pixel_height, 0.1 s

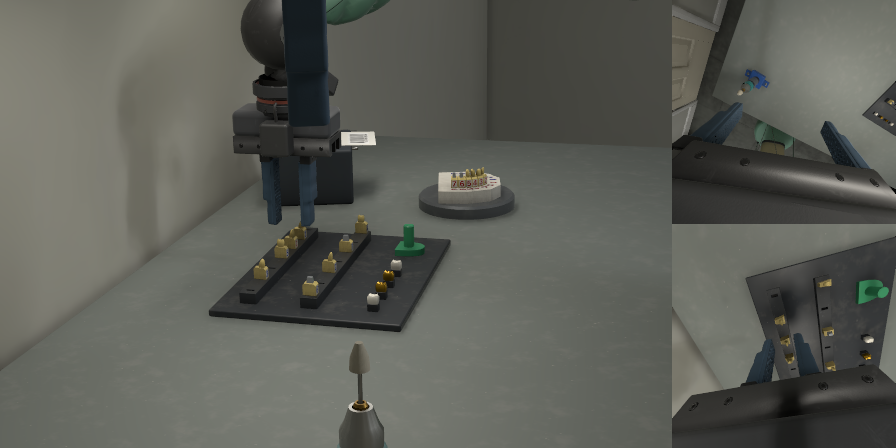R -64 378 1203, 0 100 1, 96 0 -28, 28. L -19 119 626, 0 100 0, -1 0 100, 110. Base. Camera 437, -1 31 95, 100 4 0

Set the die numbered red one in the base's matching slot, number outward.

R291222047499500500494 L309079319 B500500500
